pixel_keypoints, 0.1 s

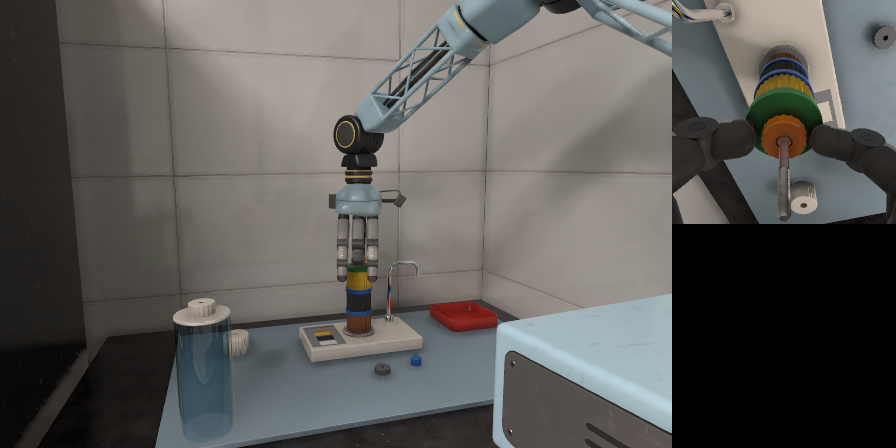R 50 85 977, 1 99 13, -8 13 -99, 36, tips 0 -31 157, 30 99 175, 0 28 159, -30 98 175. Camera 415, -1 -99 -13

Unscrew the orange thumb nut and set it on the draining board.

R522475499527553493516559506t500501501i500516490m500500500r500520487
